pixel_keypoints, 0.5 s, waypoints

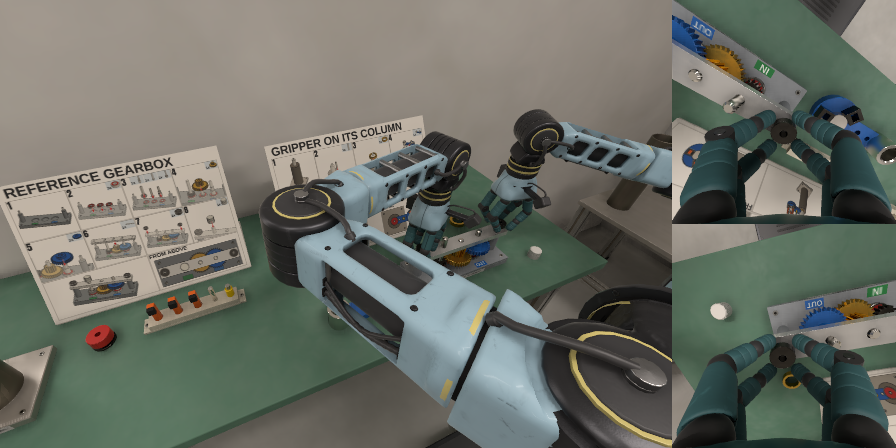R 385 -6 724, 3 75 66, -98 14 -13, 16, tips 19 -16 131, 19 16 131, -19 16 131, -19 -16 131. L 187 50 668, 3 75 66, -59 54 -60, 16, tips 18 16 131, 19 -16 131, -19 -16 131, -19 16 131. Base. Camera 588, -3 -75 -66

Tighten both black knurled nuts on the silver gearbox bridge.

R680430500662490510661500490t500500500i500500500m500500500r500500500 L595467500588540500582527500t500500500i500499500m500500500r500501500 B500500500
